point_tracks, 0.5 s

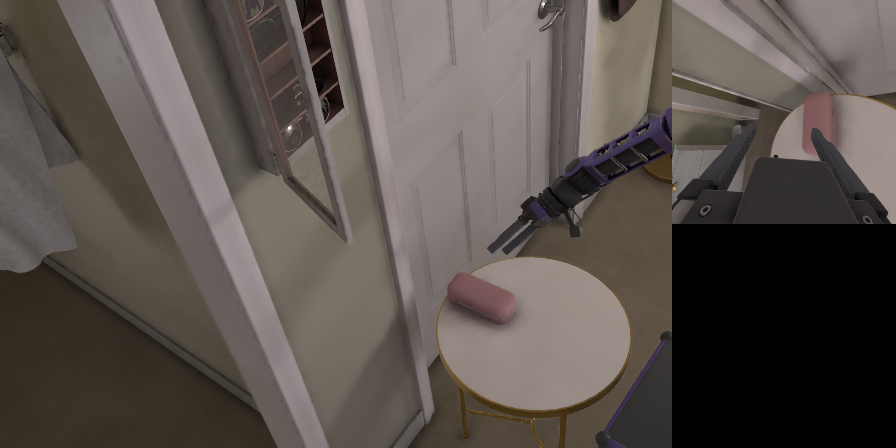R 377 56 1688, -65 66 38, 56 7 83, 80. Camera 2083, -18 -69 -70
0: (539.5, 212.6, 1.642)
1: (491.6, 246.5, 1.647)
2: (507.9, 248.2, 1.730)

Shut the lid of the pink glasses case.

done
